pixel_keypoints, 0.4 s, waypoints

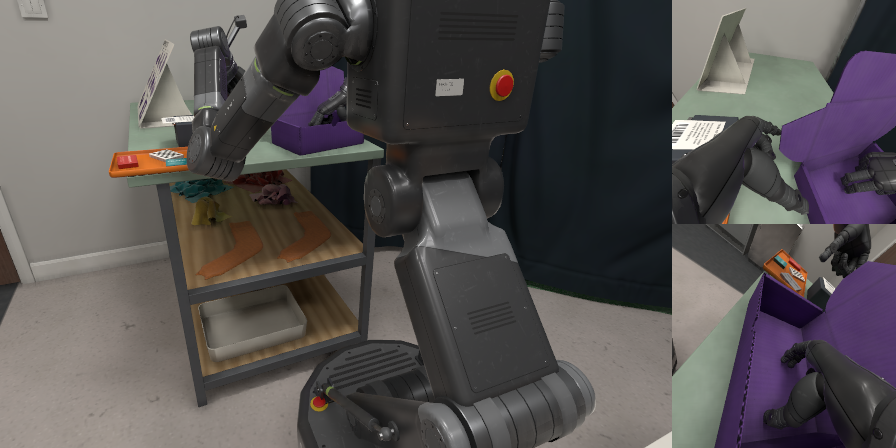R -18 -274 1251, -4 89 45, -96 9 -25, 75, tips 15 2 125, 24 92 125, 7 92 126, -10 40 66, -21 39 59. L -231 -362 1129, 58 49 65, 59 29 -75, 71, tips 15 12 123, 15 -106 124, 6 -43 74, -10 -40 66, -22 -39 60. Base. Camera 1148, 2 -90 -44

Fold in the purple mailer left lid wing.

R494317505507375503482376506t501506501i500500500m498502501r500500500l500500500 L386262501426311498411308503t500500500i500500500m500500500r500500500l500500500 B500500500
